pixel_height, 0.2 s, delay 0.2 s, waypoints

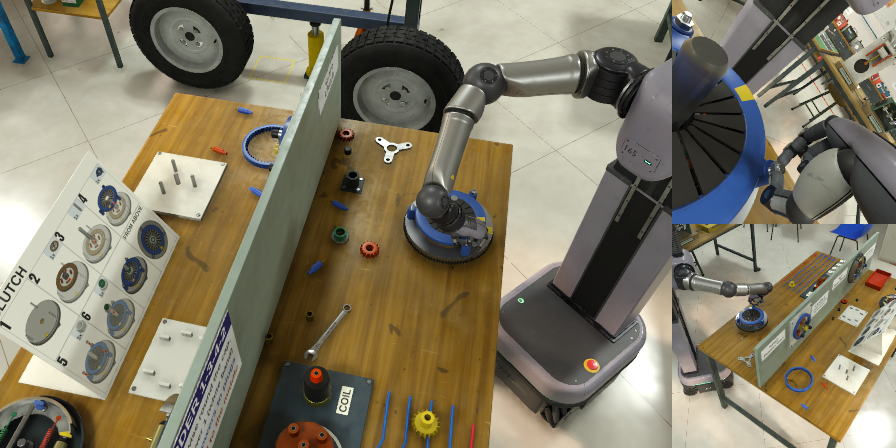R 305 1167 881, 5 100 1, 100 -5 1, 3, tips 14 27 90, 15 47 92, 6 38 53, -9 37 46. Base. Camera 1244, 0 78 63, 100 0 0

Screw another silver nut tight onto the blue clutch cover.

R466244077499563500497t501506497i501493496m500500501r500500500 B500500500
